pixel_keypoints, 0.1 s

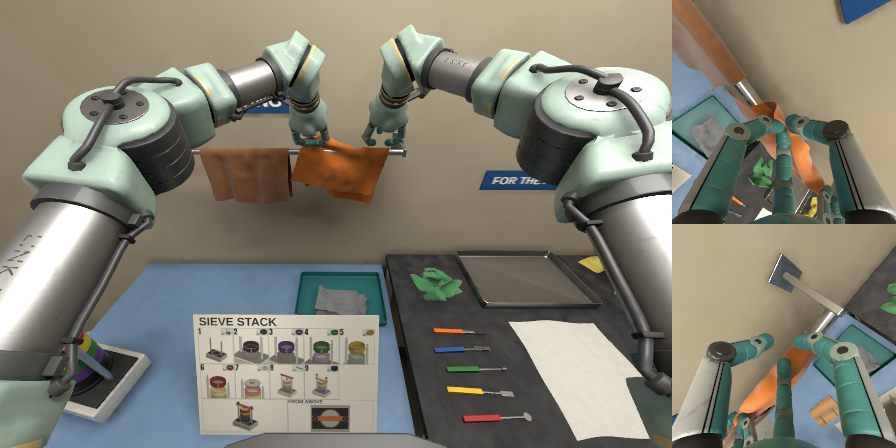R 118 -230 647, 0 21 98, 0 98 -21, 27, tips 0 -22 147, 19 11 146, -19 11 147. L -62 -222 648, 1 20 98, 0 -98 20, 0, tips 0 11 145, 5 -4 144, -6 -4 144. Base. Head 0 36. Camera 1555, 0 -81 -59

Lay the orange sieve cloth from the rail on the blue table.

R553323499543356500544384498t500497500i503502500m498502500 L471330500476371499476378501t500491495i490507493m510507493 B500500500 E500499
